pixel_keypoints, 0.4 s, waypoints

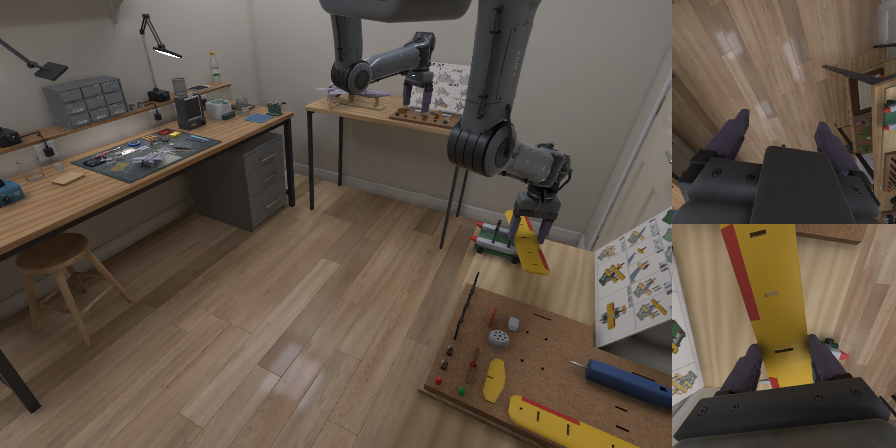R 522 33 1034, -1 84 54, -98 -13 17, 65. L 294 -439 1395, -1 84 55, 50 48 -72, 94. Base. Camera 1534, 1 -84 -55

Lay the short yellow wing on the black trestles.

R685436577687496566661487577 L582271500 B500500500
